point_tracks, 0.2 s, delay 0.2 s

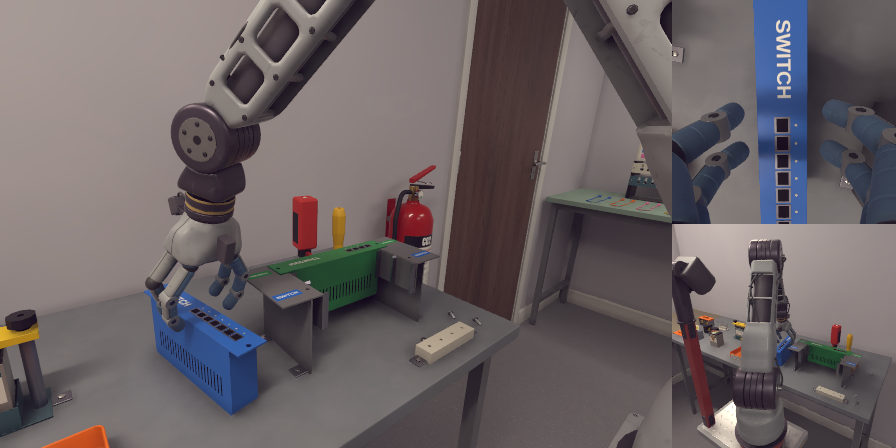R -200 115 531, -25 87 43, 63 -19 75, 61, tips 18 -38 146, 18 39 147, -18 39 146, -18 -39 146. Base. Camera 377, 3 -96 -27
0: (205.6, 231.5, 0.479)
1: (170.0, 312.9, 0.500)
2: (221.4, 293.2, 0.561)
3: (0.018, -0.038, 0.146)
4: (0.018, 0.039, 0.147)
5: (-0.018, 0.039, 0.146)
6: (-0.018, -0.039, 0.146)
base: (0.000, 0.000, 0.000)

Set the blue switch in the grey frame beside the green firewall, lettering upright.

0: (206.1, 258.5, 0.486)
1: (175.1, 335.4, 0.513)
2: (219.1, 316.1, 0.565)
3: (0.018, -0.033, 0.146)
4: (0.018, 0.034, 0.147)
5: (-0.018, 0.034, 0.146)
6: (-0.018, -0.034, 0.146)
